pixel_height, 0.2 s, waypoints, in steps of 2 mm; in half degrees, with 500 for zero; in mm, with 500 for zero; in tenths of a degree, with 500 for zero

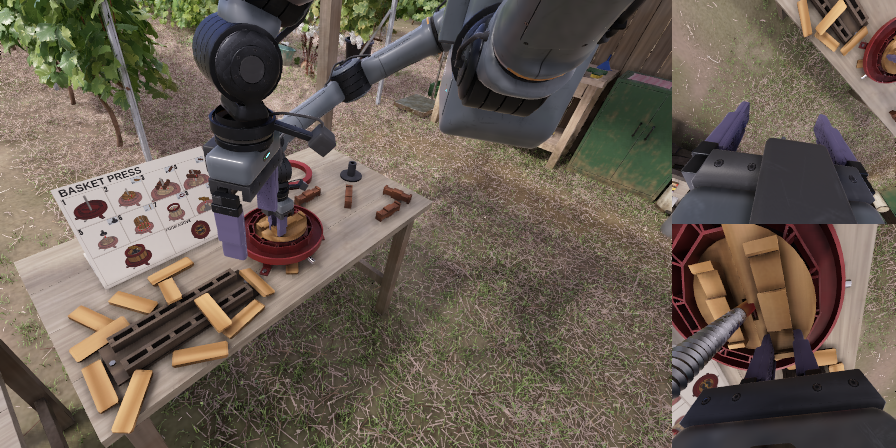R -122 706 817, -1 100 0, 73 1 -68, 28. L -87 305 360, 0 100 0, 23 0 97, 94. Base. Camera 1610, 5 63 77, 100 -8 0

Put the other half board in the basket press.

R276227450500500500472 L251222653 B500500500
